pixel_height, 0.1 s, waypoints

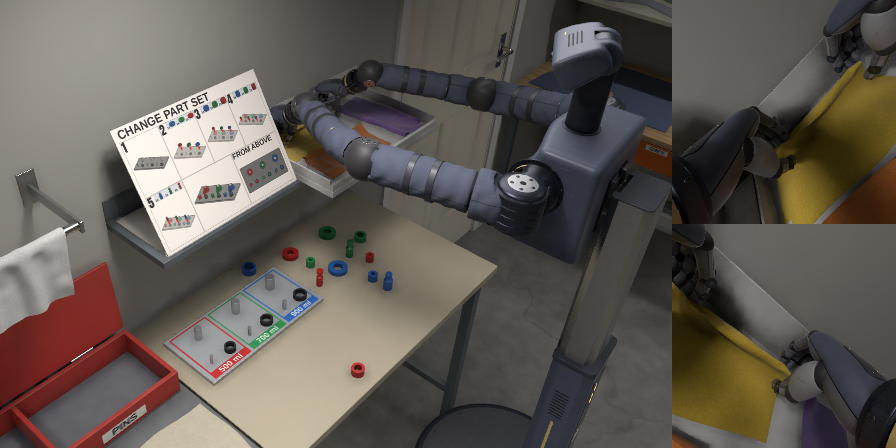R 3 1025 1830, -18 98 13, -81 -22 55, 22, tips 15 29 125, 21 64 125, 4 67 126, -13 65 122, -27 67 109. L -105 1022 1687, -12 98 18, 53 22 -82, 21, tips 16 -29 124, 21 -65 125, 4 -64 125, -13 -65 122, -27 -67 109. Base. Camera 1431, 3 62 79, 100 -4 0

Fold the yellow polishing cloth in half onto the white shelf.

R321111410501499502499t500499499i500501500m500500500r500500499l500500500 L282135412501500502500t500500500i500500500m500499500r500500500l500499499 B500500500
